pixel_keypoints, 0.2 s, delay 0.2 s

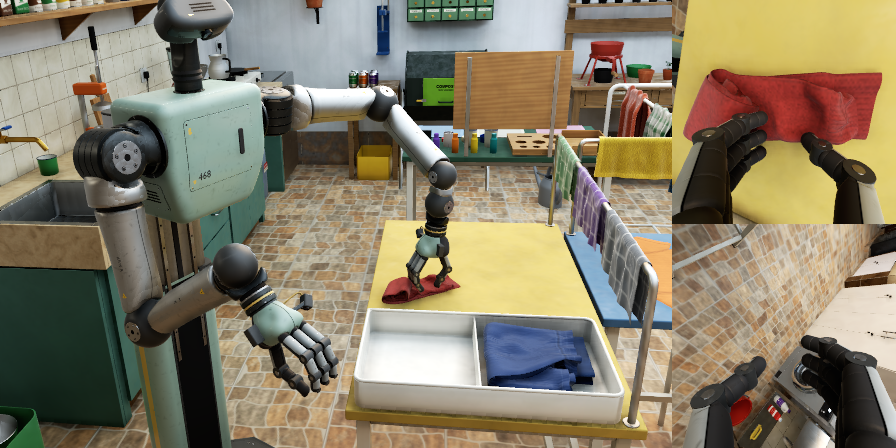R -40 263 1079, 56 82 -9, 58 -47 -67, 40, tips 0 -30 145, 23 28 147, 0 28 147, -23 28 147. L 257 163 1801, -8 94 34, 96 -2 27, 38, tips 0 29 145, 23 -27 147, 0 -27 146, -23 -27 146. Base. Camera 869, -4 -93 -37

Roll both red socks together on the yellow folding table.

R436643500466740498484725502t500500500i500500500m500500500r500500500 L595530501601589502579590501t500499500i500500500m500499500r500500500 B500500500
